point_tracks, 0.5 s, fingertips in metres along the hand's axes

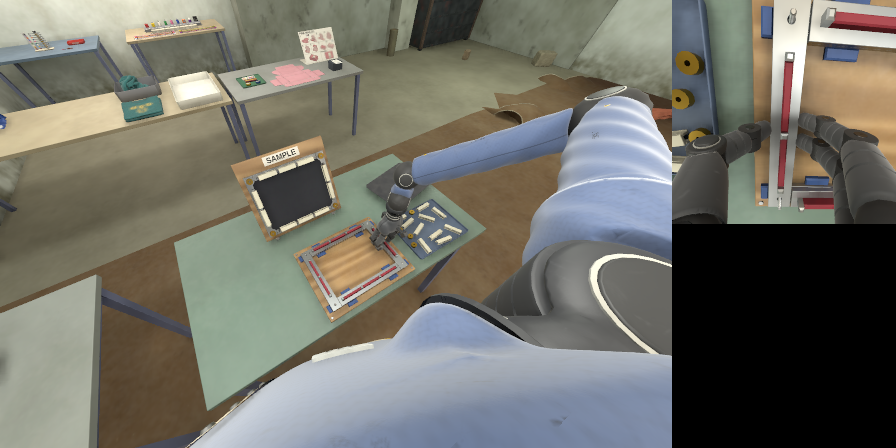R 212 78 992, -3 61 79, -86 39 -34, 31, tips 0 -27 176, 15 26 178, -15 26 178. Base. Camera 872, 0 -60 -80
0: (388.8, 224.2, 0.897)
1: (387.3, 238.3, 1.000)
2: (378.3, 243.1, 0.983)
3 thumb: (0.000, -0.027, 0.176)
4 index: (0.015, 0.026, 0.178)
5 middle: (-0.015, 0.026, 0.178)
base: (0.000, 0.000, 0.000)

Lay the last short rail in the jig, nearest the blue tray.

0: (388.8, 224.2, 0.897)
1: (388.4, 237.7, 1.003)
2: (377.1, 243.7, 0.981)
3 thumb: (0.000, -0.034, 0.176)
4 index: (0.015, 0.032, 0.178)
5 middle: (-0.015, 0.032, 0.178)
